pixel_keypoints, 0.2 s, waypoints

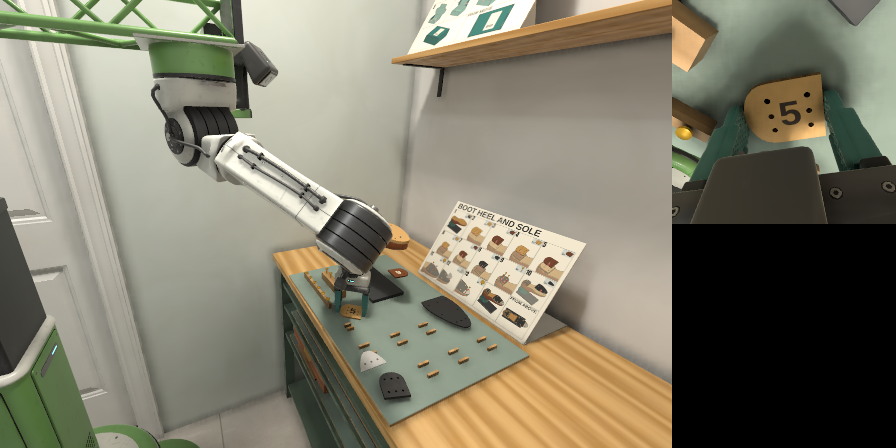R 45 249 899, -2 94 34, 97 10 -22, 67. Base. Camera 1365, 2 -94 -35

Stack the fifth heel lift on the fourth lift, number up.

R517550488502603487528608490 B500500500
